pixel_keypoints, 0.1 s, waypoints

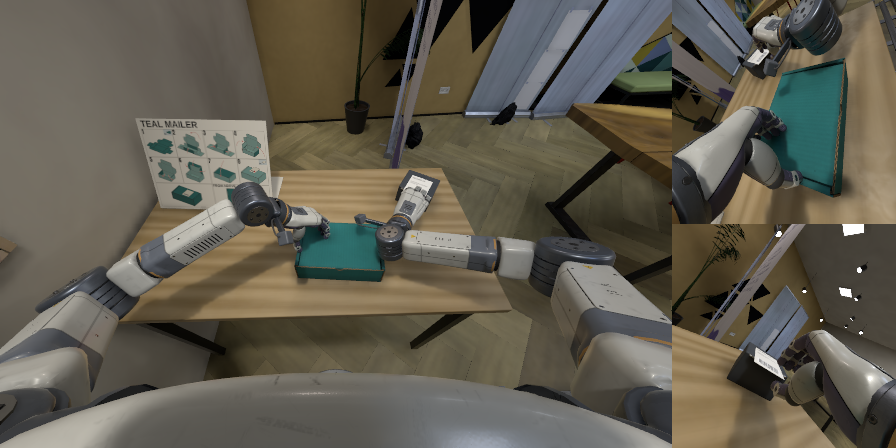R 234 -71 718, 39 -9 92, 35 -91 -23, 25, tips 15 27 124, 21 67 125, 4 67 125, -13 68 122, -27 70 109. L -67 49 634, 5 66 75, -82 45 -35, 68, tips 15 -6 125, 21 -89 125, 4 -89 126, -13 -90 122, -28 -91 108. Base. Head 0 52. Camera 1399, 0 -62 -79

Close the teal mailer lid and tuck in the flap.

R566469524569472517573458517t500500500i500500500m500500500r500501500l500500500 L469484513465537517486517507t500491500i500500500m500497501r500500500l500500500 B500500501
